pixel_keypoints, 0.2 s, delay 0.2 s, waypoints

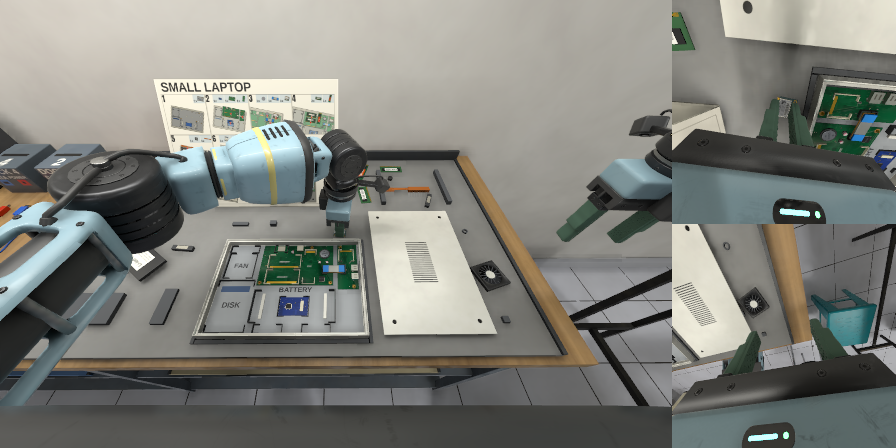R 404 14 368, 1 65 76, 100 2 -3, 70. L 11 12 577, 0 64 77, -13 76 -63, 15. Base. Head 0 50. Camera 474, 0 -64 -77

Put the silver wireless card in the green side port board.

R838418501 L505437442503504455504491448 B500500500
